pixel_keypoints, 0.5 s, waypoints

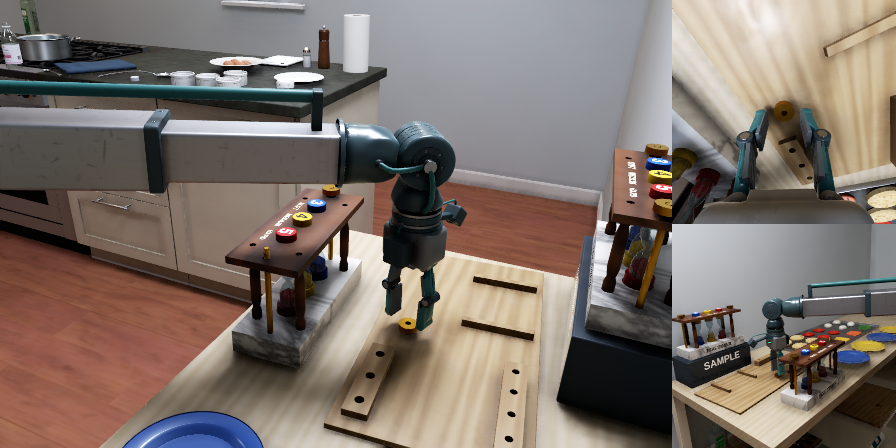R 102 121 780, -1 90 43, 73 30 -61, 40. Base. Camera 488, 1 -90 -43

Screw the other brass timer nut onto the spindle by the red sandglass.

R577529511554629510589654510
